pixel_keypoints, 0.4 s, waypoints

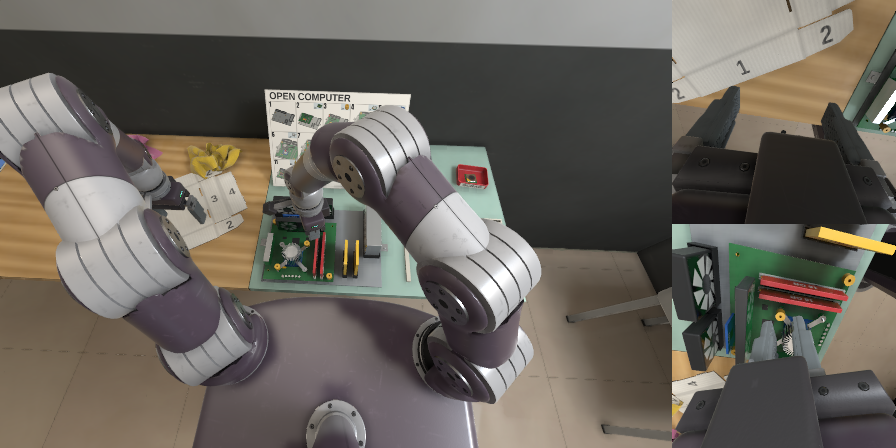R -63 17 770, 0 48 88, 33 83 -46, 21. L -401 -19 758, 0 48 88, 100 5 -2, 94. Base. Camera 807, 0 -48 -88

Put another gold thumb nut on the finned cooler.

R516477482505507480522520488 L323447500368489499325486500 B500500500
